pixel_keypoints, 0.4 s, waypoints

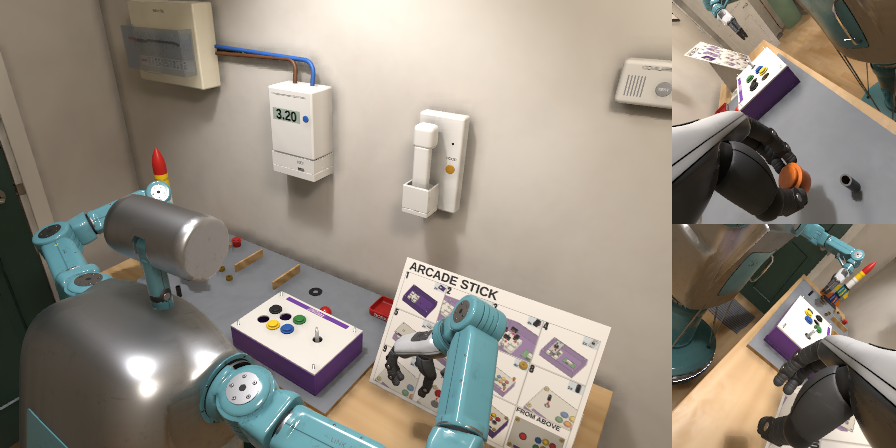R 142 305 923, 1 89 46, -77 -29 57, 38, tips 16 20 124, 24 73 125, 7 73 125. L -418 121 1385, 1 88 47, -83 -26 50, 27, tips 15 -26 124, 24 -67 125, 7 -68 125. Base. Camera 842, -1 -89 -46

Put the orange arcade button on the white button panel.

R577663500585746502561727498t500500500i500500500m500500500 L384519432387573434393580434t501487497i499508498m499505498
